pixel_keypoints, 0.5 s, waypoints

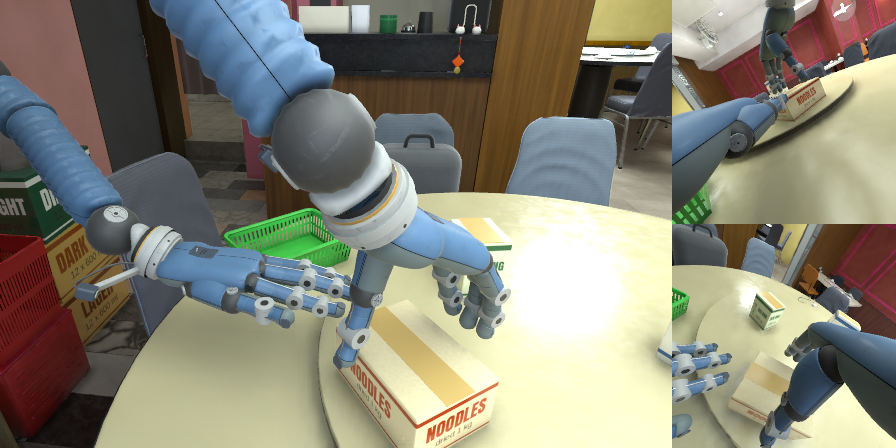R 94 135 553, -3 88 48, 87 -21 44, 154, tips 26 -17 196, 37 167 198, 7 168 200, -22 168 194. L -118 205 708, 43 86 28, -90 37 22, 43, tips 92 -165 119, 46 -224 160, 8 -245 162, -31 -231 155. Camera 515, 0 -90 -44

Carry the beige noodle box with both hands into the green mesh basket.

R579575533516716535614653525t500508502i500494501m500495500r500493500 L410606498429701499462683499t499500500i501495494m500500500r500500500
